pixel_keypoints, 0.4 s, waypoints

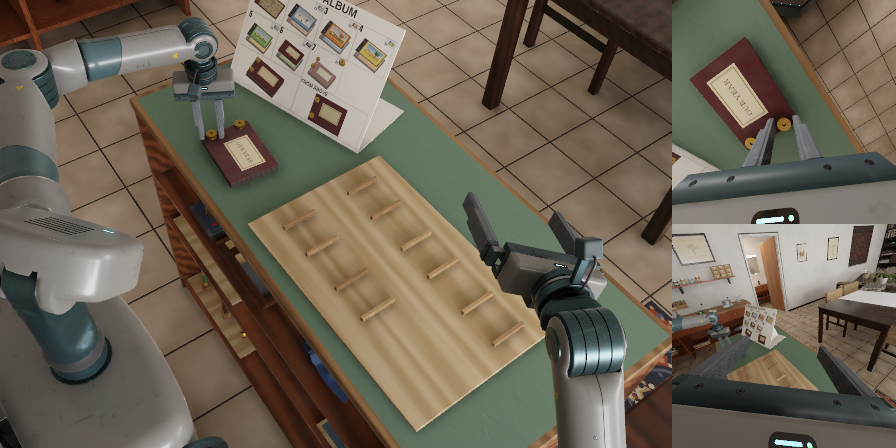R 256 -16 978, -9 -57 81, 95 19 24, 128. L -290 -214 1589, -3 62 78, -99 7 -10, 33. Camera 1159, 3 -62 -78

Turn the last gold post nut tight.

L369303500369373492381351508
